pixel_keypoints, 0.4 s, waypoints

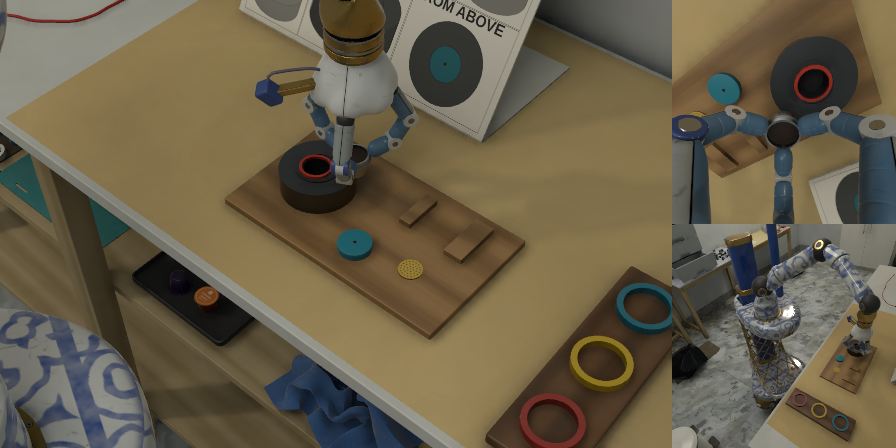R 21 -73 1117, 2 68 73, 24 -72 66, 31, tips 0 -25 133, 20 11 133, -20 11 133. Base. Camera 840, -2 -68 -73

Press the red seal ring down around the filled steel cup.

R477252514476396517485365508t500503498i495498497m505498497 B500500500
